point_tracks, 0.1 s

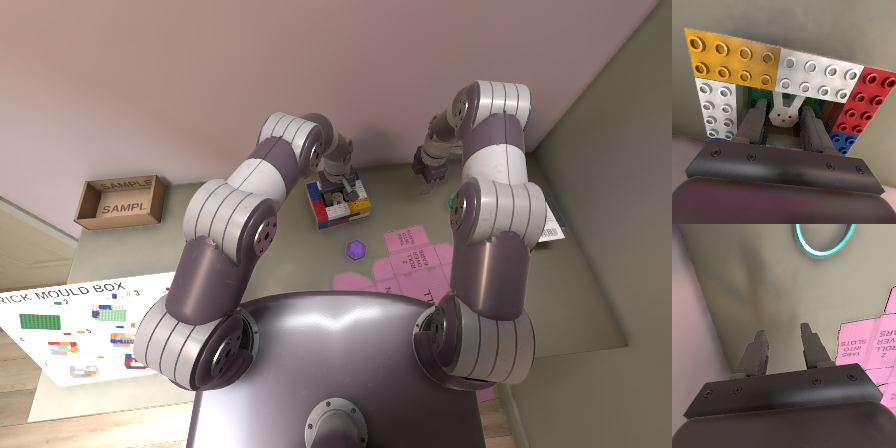R 254 -120 930, 0 45 89, 29 85 -43, 46. L 3 -81 950, 0 45 89, -96 26 -13, 48. Base. Head 0 63. Camera 844, 0 -45 -89
0: (431.7, 156.7, 0.823)
1: (416.0, 173.9, 0.944)
2: (425.1, 191.6, 0.916)
10: (336.0, 172.9, 0.843)
11: (325.2, 199.2, 0.946)
12: (346.7, 193.5, 0.955)
base: (0.000, 0.000, 0.000)
head: (-0.001, 1.099)

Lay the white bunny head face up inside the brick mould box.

0: (431.7, 156.7, 0.823)
1: (416.1, 173.9, 0.945)
2: (425.2, 191.6, 0.916)
10: (335.9, 168.8, 0.827)
11: (325.0, 196.0, 0.930)
12: (346.8, 190.3, 0.938)
